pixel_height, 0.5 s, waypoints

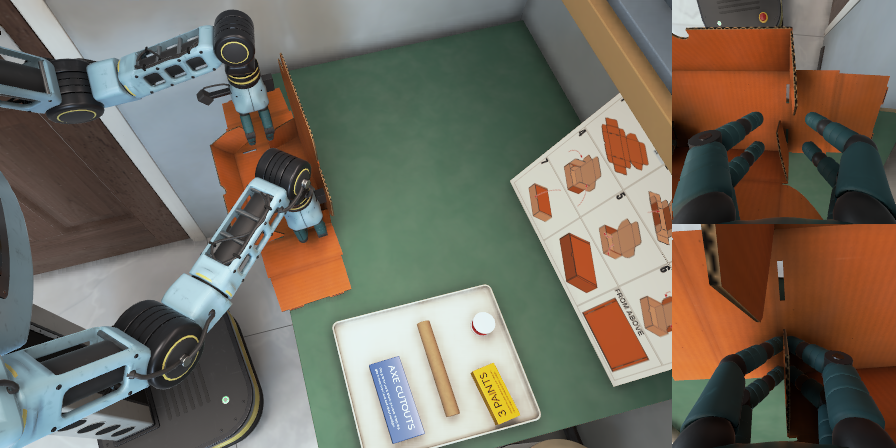R -85 881 418, 11 99 7, -26 -4 96, 0, tips 18 -5 130, 19 7 130, -19 8 130, -19 -5 129. L -194 821 613, -1 100 -6, -31 5 95, 43, tips 19 30 131, 19 -29 131, -19 -30 131, -19 29 131. Base. Camera 901, -4 90 43, 100 4 0

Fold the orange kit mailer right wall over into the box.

R311226011499500500500t500520489i500471482m500473483r500526483 L258135052499499503504t500502500i500498500m500498500r500502501 B500500500
